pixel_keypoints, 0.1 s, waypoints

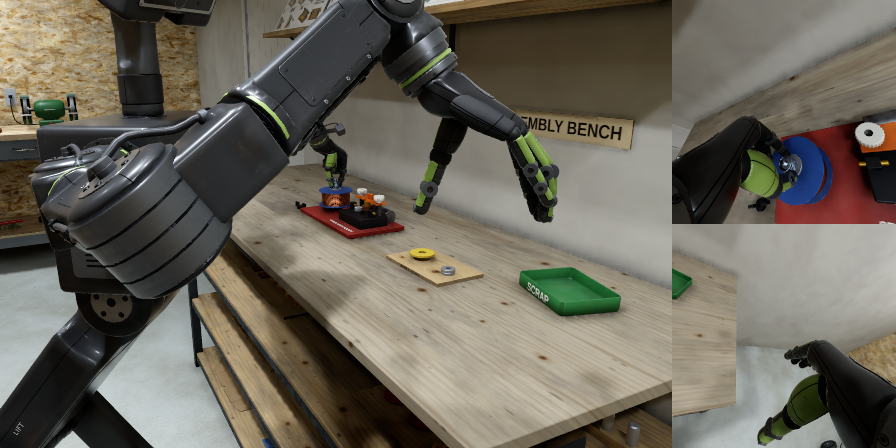R 149 -20 581, 1 96 27, 99 3 -13, 96, tips 15 -12 123, 21 106 124, 4 106 125, -13 107 122, -28 104 102. L 0 -122 1655, 1 96 27, -63 22 -75, 9, tips 15 -29 124, 16 -62 127, 7 -44 71, -10 -40 63, -21 -39 57. Base. Camera 435, -1 -96 -27

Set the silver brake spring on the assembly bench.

R648293499584468500698472500t500500500 L499376500497437502501436498t501489497i502515496m500500498r500500498l501499498 B500499500
